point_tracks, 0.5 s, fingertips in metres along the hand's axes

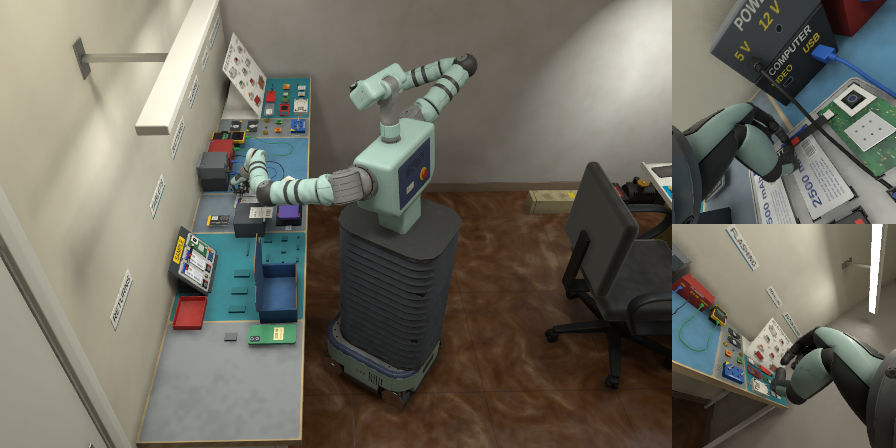R 81 -544 2391, -44 39 81, -78 -62 -13, 0, tips 15 30 90, 15 49 92, 6 37 63. L -390 -123 2316, 10 73 67, 100 -8 -5, 2, tips 15 -27 91, 16 -45 91, 6 -38 53. Base. Camera 1450, 0 -75 -66
0: (367.7, 78.2, 2.293)
1: (355.8, 96.7, 2.392)
2: (352.1, 93.6, 2.389)
3 thumb: (0.015, 0.030, 0.090)
4 index: (0.015, 0.049, 0.092)
5 middle: (0.006, 0.037, 0.063)
10: (234.0, 169.8, 2.235)
11: (243.0, 192.8, 2.315)
12: (237.7, 193.3, 2.316)
13 thumb: (0.015, -0.027, 0.091)
14 index: (0.016, -0.045, 0.091)
15 middle: (0.006, -0.038, 0.053)
base: (0.000, 0.000, 0.000)

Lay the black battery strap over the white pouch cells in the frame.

0: (367.6, 78.3, 2.293)
1: (355.7, 96.6, 2.392)
2: (352.1, 93.6, 2.389)
3 thumb: (0.015, 0.030, 0.091)
4 index: (0.016, 0.050, 0.091)
10: (234.2, 170.0, 2.236)
11: (243.9, 192.9, 2.315)
12: (237.2, 193.5, 2.317)
13 thumb: (0.014, -0.023, 0.091)
14 index: (0.015, -0.052, 0.091)
15 middle: (0.006, -0.038, 0.055)
